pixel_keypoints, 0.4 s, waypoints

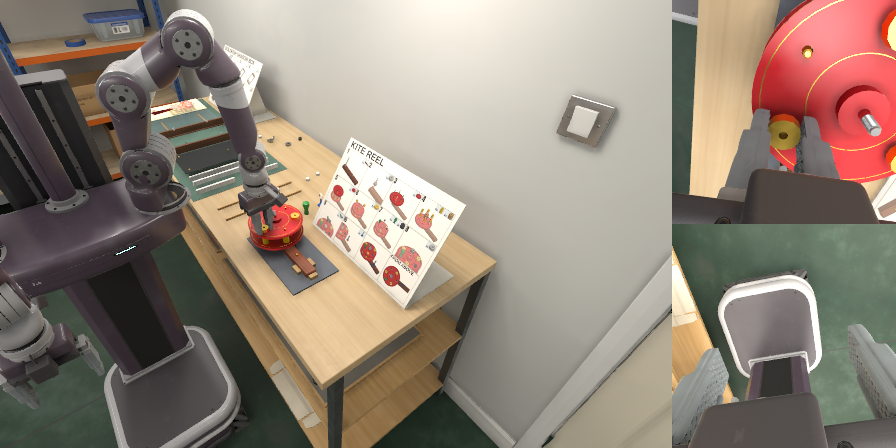R -497 292 673, -1 77 64, -80 37 -46, 94. L -202 8 1020, 0 77 64, 77 -41 49, 23. Base. Camera 755, 0 -77 -64

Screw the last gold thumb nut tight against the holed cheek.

R198680500 L422450500431503488424501512 B500500500
